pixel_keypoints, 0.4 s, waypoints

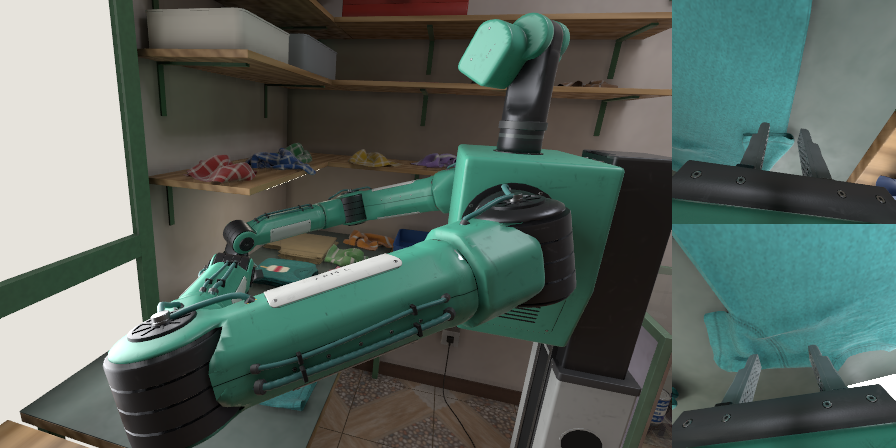R -310 216 1054, -28 88 38, -45 23 -86, 58. L -239 282 775, -20 91 37, -28 31 -91, 35. Base. Camera 1387, 5 -96 -28

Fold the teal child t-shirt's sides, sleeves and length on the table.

R423559454422607453406624456 L384626507371709510390687505
